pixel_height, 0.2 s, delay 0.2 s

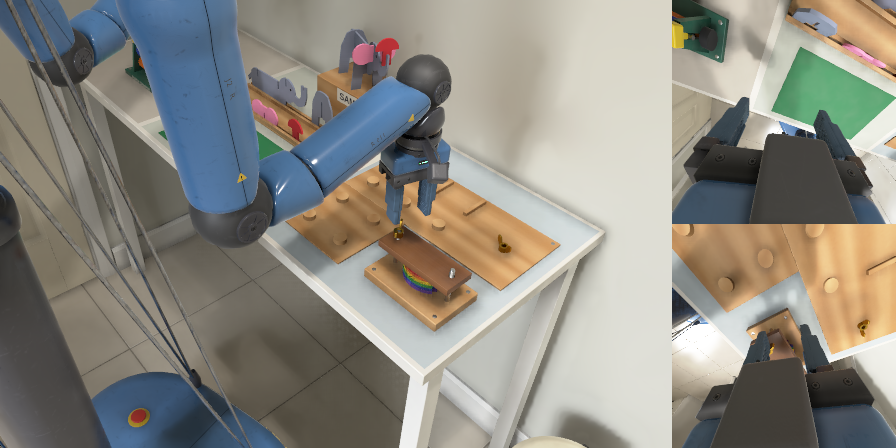R 126 612 760, 0 100 0, 91 0 41, 46. L -310 569 1198, 0 100 0, 81 0 -59, 94. Base. Camera 709, 1 65 76, 100 -1 0

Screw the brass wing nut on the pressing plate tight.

R426220096500500500499 L184059140 B500500500
